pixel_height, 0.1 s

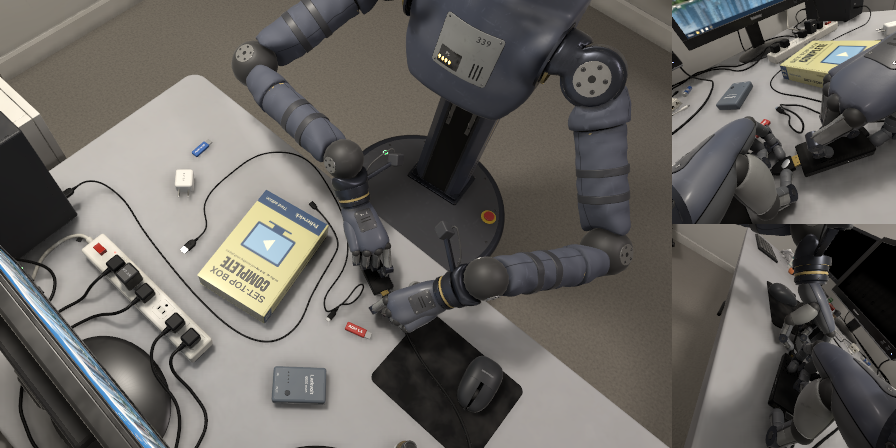R 146 1022 474, 8 98 -19, 40 -20 -89, 34, tips 16 13 110, 15 81 110, 7 43 74, -10 40 66, -22 39 59. L 174 1026 389, -20 93 30, 88 3 47, 7, tips 17 -31 108, 18 -61 109, 6 -45 62, -10 -44 56, -22 -42 51. Base. Camera 1028, 6 88 48, 100 -7 0

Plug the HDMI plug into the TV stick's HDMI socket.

R371261000503500501502t500500501i499502503m500500500r500500500l500500500 L387300000501498497493t505474482i506525483m500500500r500500500l500500500 B500500500
